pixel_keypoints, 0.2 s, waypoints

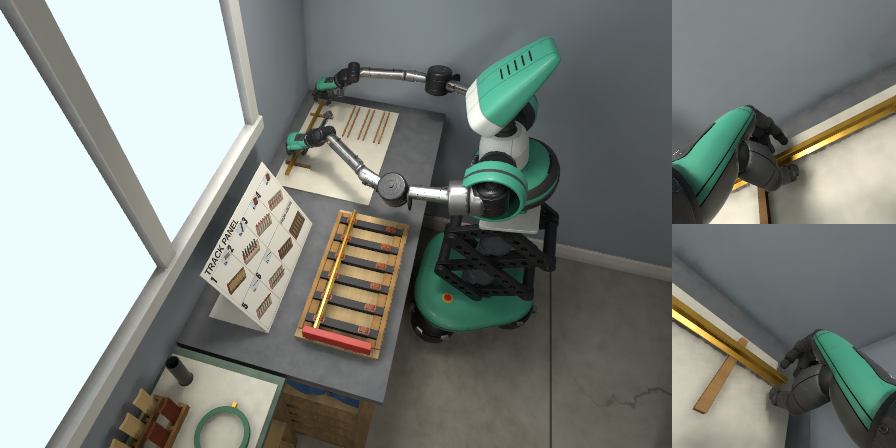R -59 -527 1919, -13 46 88, -94 -33 3, 18, tips 15 24 124, 15 71 125, 6 44 74, -10 40 66, -21 39 60. L -151 -285 1738, -9 38 92, 94 33 -4, 18, tips 14 -24 125, 15 -70 126, 6 -43 74, -10 -40 66, -21 -39 59. Base. Camera 2046, 0 -60 -80

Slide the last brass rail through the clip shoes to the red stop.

R488285500488317500482315500t500503500i500498500m500500501r500500499l500500500 L461363500464391500457388500t501497500i500503500m500500500r500500500l500500499 B500500500
